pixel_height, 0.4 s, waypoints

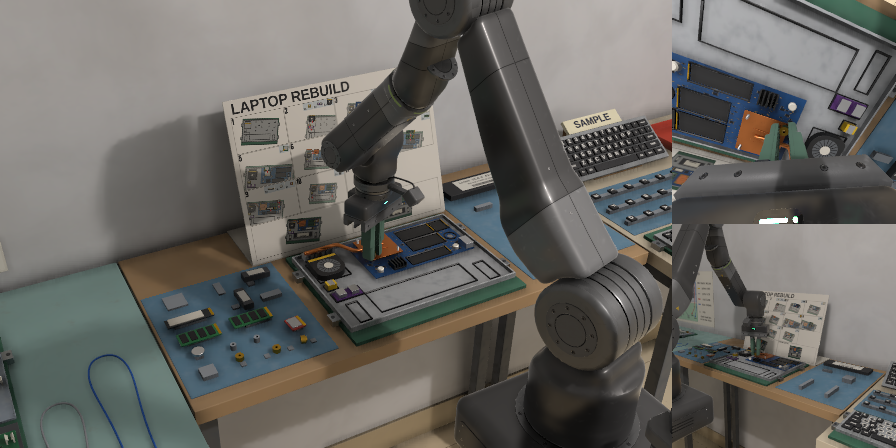R 59 794 1198, 0 100 0, -61 0 -79, 12. Base. Camera 835, 0 52 85, 100 1 0

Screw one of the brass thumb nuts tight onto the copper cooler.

R371249041500500500515 B500500500
